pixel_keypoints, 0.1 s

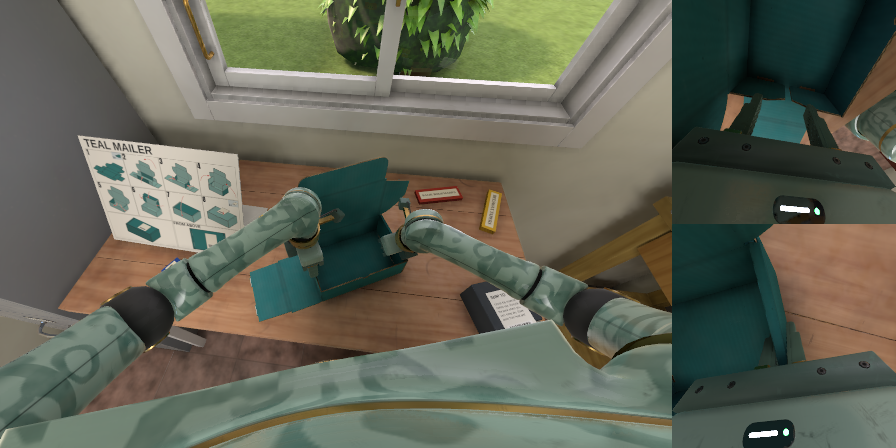R 155 62 725, -13 22 97, 94 -28 19, 9. L -67 93 640, 0 56 83, 35 78 -52, 59. Base. Head -10 56. Camera 671, 0 -56 -83

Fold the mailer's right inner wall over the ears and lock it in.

R570519500550532501556529499 L469523513478581507468538513 B500500500
